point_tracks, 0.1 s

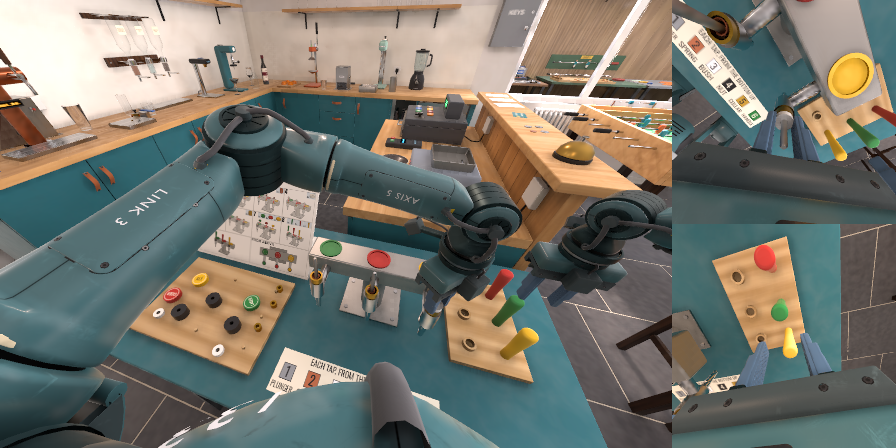R 412 146 455, 0 77 64, 96 19 -22, 46. L 188 146 417, 0 77 64, 89 -30 36, 23. Base. Head 11 40. Camera 590, 0 -77 -64
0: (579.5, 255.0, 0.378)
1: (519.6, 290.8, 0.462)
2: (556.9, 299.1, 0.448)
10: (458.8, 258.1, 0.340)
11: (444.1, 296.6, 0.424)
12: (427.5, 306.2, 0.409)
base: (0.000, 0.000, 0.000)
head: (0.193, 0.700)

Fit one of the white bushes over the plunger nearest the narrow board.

10: (458.7, 258.1, 0.340)
11: (446.7, 295.0, 0.427)
12: (424.6, 307.9, 0.406)
